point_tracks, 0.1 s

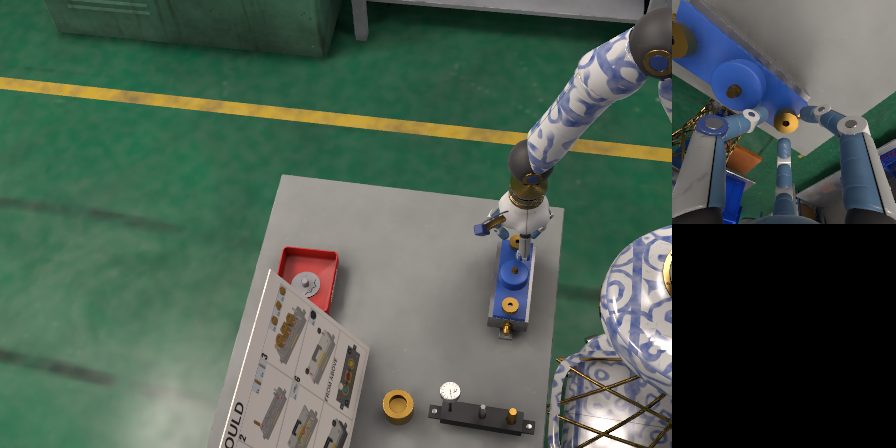R 339 30 1683, 10 52 85, 2 -85 52, 43, tips 0 -29 146, 25 15 147, -26 15 147. Base. Camera 1558, -9 -52 -85
0: (523.8, 204.3, 1.581)
1: (520.1, 254.0, 1.667)
2: (517.3, 224.6, 1.699)
3: (0.000, -0.029, 0.146)
4: (0.025, 0.015, 0.147)
5: (-0.026, 0.015, 0.147)
base: (0.000, 0.000, 0.000)

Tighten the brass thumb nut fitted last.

0: (523.8, 203.9, 1.582)
1: (528.1, 251.5, 1.668)
2: (509.3, 225.8, 1.700)
